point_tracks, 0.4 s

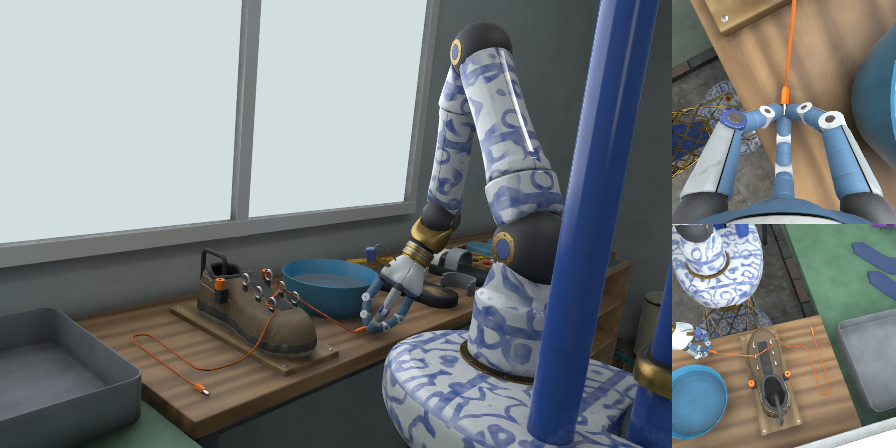R 72 198 1105, -53 84 -3, 5 7 100, 2, tips 0 -11 146, 8 5 145, -6 3 143. Base. Camera 431, 9 -97 -20
0: (404.8, 272.6, 1.108)
1: (372.1, 325.5, 1.094)
2: (371.9, 324.3, 1.116)
3: (0.000, -0.011, 0.146)
4: (0.008, 0.005, 0.145)
5: (-0.006, 0.003, 0.143)
base: (0.000, 0.000, 0.000)

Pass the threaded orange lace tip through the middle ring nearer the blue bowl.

0: (404.9, 272.7, 1.108)
1: (372.1, 325.8, 1.091)
2: (371.9, 324.2, 1.119)
3: (0.000, -0.014, 0.146)
4: (0.010, 0.007, 0.145)
5: (-0.009, 0.005, 0.144)
